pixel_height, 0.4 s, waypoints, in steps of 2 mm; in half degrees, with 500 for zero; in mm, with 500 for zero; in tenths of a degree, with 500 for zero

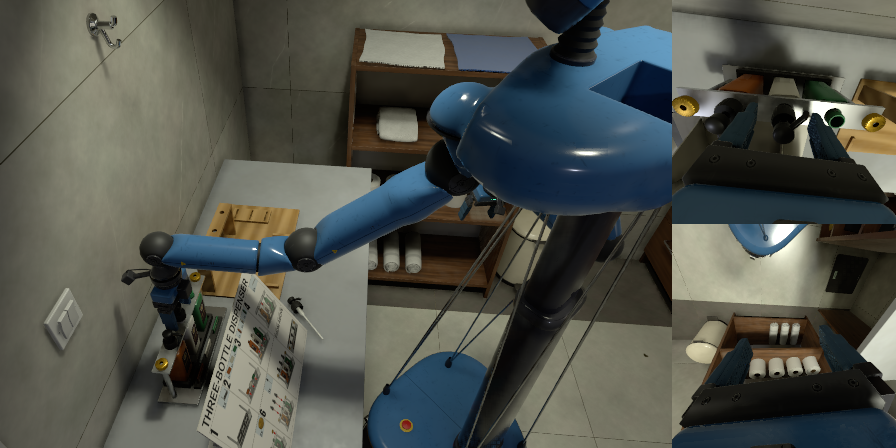R 473 1020 1179, -14 97 20, -97 -9 -22, 94. L -365 984 746, 0 100 0, 16 0 99, 71. Base. Camera 1979, 2 67 74, 100 -2 0

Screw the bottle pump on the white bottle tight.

R476213479 L177311499500513500512 B500500500
